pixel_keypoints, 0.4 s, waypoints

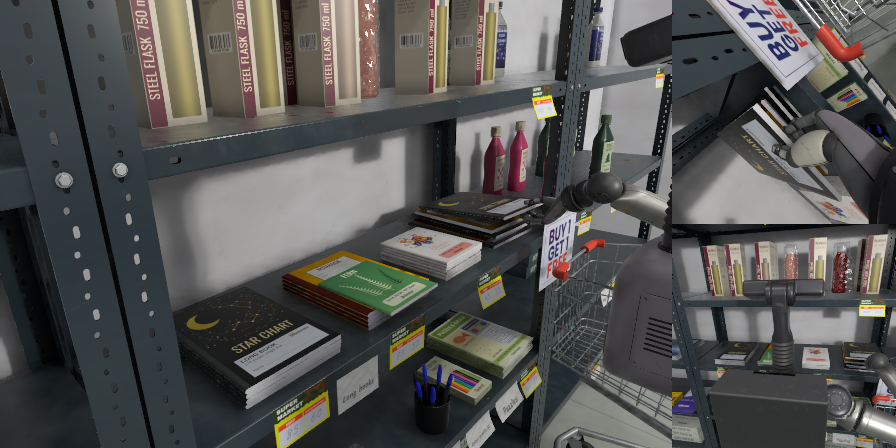R 493 -54 1210, -61 -34 72, -2 91 41, 3, tips 13 40 102, 18 55 105, 3 56 104, -10 57 102. Base. Camera 459, -5 -95 -32

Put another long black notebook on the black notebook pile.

R736471491693437487690445485t504527482i499479492m500492497r500497499
